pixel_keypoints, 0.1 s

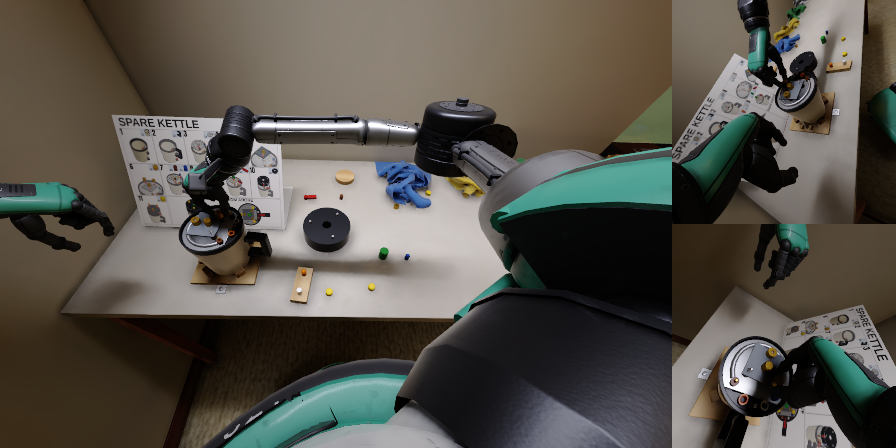R -265 -30 524, -3 63 78, -98 -19 12, 4, tips 12 32 125, 21 57 126, 7 45 70, -10 42 61, -21 41 56. L -458 26 437, -4 63 78, -75 49 -43, 22, tips 15 -21 124, 15 -73 125, 6 -43 74, -10 -40 66, -21 -39 60. Base. Head -32 48. Camera 567, 3 -63 -78

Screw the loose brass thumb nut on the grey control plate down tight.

R358412500385480501377478499t508512496i497489496m500500499r500500500l500500500 L192448499239529497270509502t500500500i500501500m500500500r500500499l500499499 B500500500
